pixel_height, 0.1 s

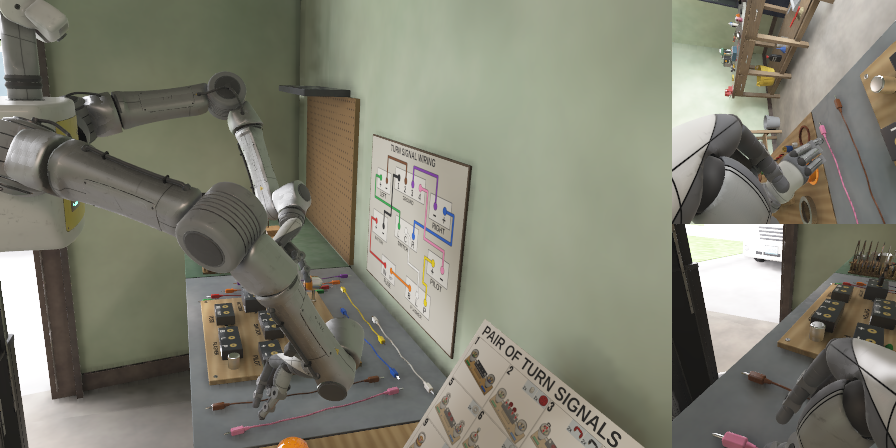R -130 634 921, -47 86 -21, -42 -1 91, 9, tips 15 32 135, 17 69 136, 7 47 80, -11 43 71. L -75 463 1162, 52 71 -47, 67 0 74, 21, tips 14 -25 134, 16 -77 135, 7 -47 80, -11 -43 72. Base. Camera 680, 1 27 96, 100 -3 0

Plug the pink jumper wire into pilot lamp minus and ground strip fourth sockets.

R257407043500500500499t500500499i499500500m499500500r500500501 L297280216500500500499t500500500i500500500m500500500r500500499 B500500500
